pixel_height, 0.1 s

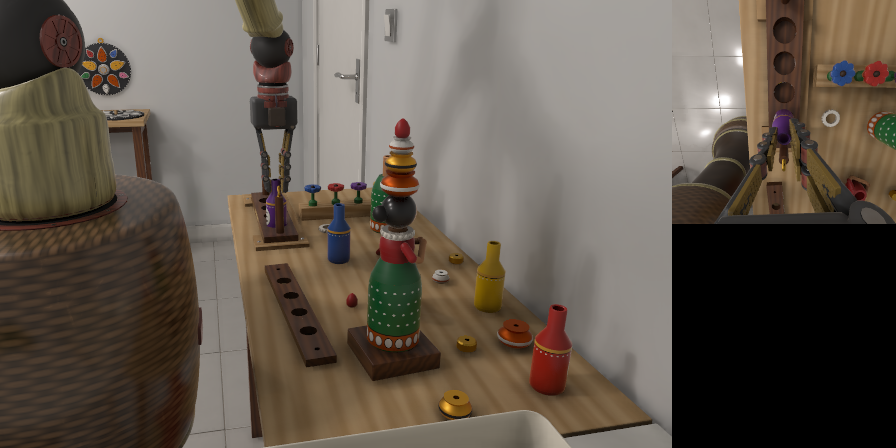R -127 332 1198, 0 100 0, 96 0 27, 19. Camera 450, 0 34 94, 100 -1 0

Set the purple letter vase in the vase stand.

R275181118500500500517
